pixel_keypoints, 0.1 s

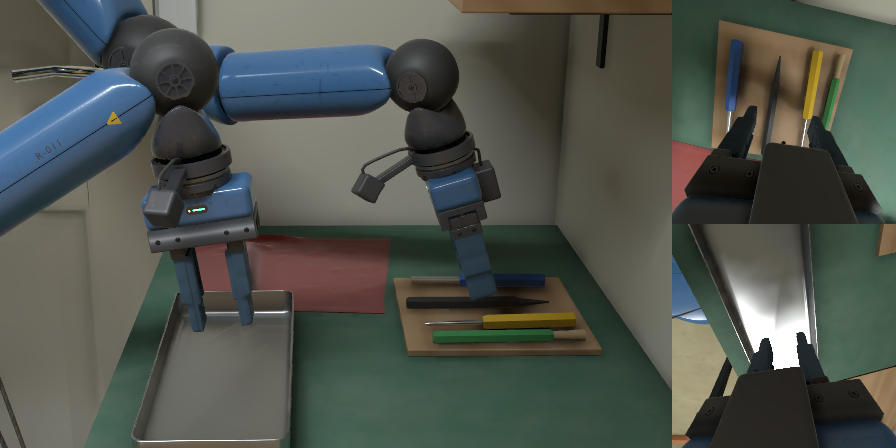R -105 80 946, 15 94 32, 99 -14 -3, 34. L 151 51 1113, 29 90 33, 2 34 -94, 70. Base. Camera 464, 0 -95 -32

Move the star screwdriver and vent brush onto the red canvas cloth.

R361445500 L637430476677607474661560476 B500500500
